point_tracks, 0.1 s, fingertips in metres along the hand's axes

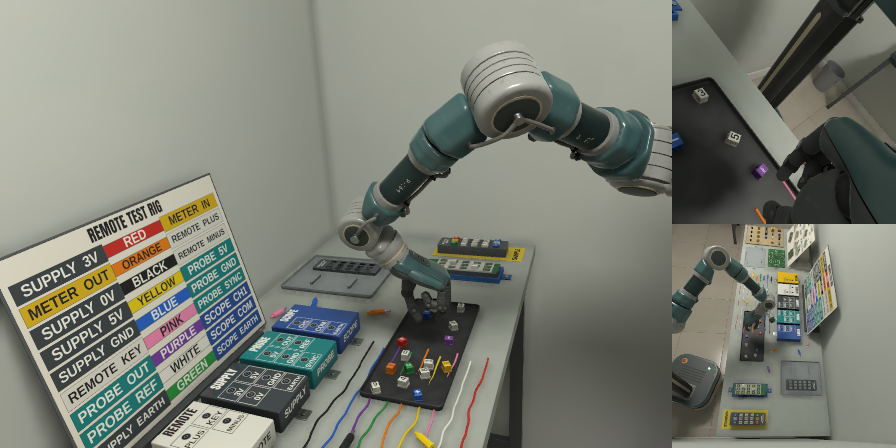R 169 165 990, 10 93 35, 99 -9 -4, 11, tips 15 28 124, 15 65 125, 6 43 74, -10 40 66, -22 39 60. Base. Camera 561, -10 -94 -32
0: (424.7, 253.5, 0.948)
1: (419.2, 314.1, 0.991)
2: (435.9, 312.6, 0.990)
3 thumb: (0.015, 0.028, 0.124)
4 index: (0.015, 0.065, 0.125)
5 middle: (0.006, 0.043, 0.074)
6 ring: (-0.010, 0.040, 0.066)
7 little: (-0.022, 0.039, 0.060)
base: (0.000, 0.000, 0.000)

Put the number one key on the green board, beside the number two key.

0: (420.4, 272.0, 0.914)
1: (414.3, 333.7, 0.957)
2: (432.0, 334.2, 0.950)
3 thumb: (0.015, 0.029, 0.124)
